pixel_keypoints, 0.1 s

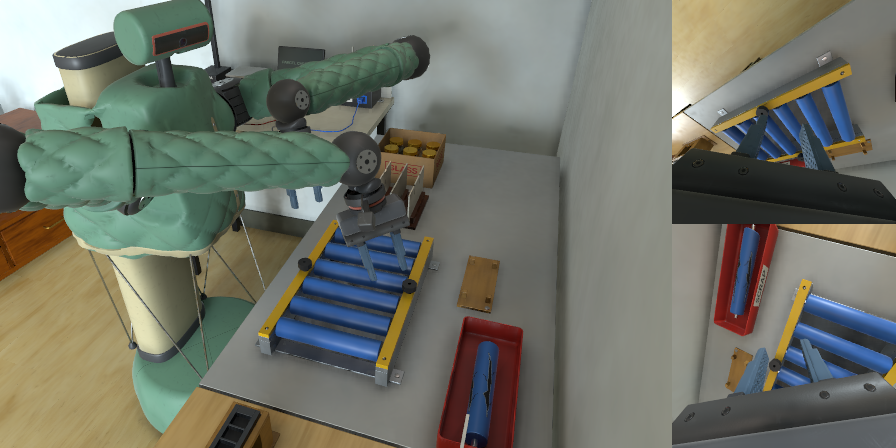R 90 77 928, 29 87 39, -94 33 -4, 46. L -63 -53 1129, 16 94 30, 89 -27 37, 46. Base. Camera 760, -3 -83 -55

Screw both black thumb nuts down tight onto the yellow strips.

R518476479558555478524580470 L459365520482440518457452511 B500500500
